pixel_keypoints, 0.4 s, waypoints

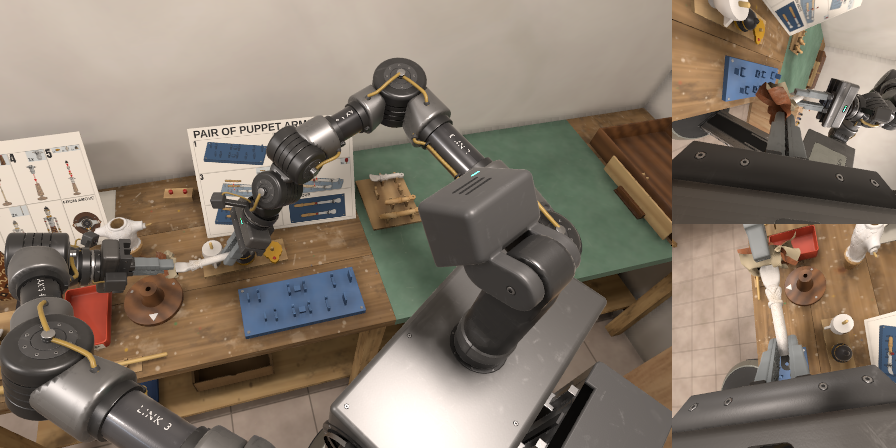R -225 67 962, -56 64 53, -33 -75 57, 14. L -339 85 916, 84 4 55, 44 -65 -62, 2. Base. Camera 1047, 5 -60 -80

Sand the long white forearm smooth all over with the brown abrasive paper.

R419491500394551504392540496 L264562500332558502330565498 B500500500
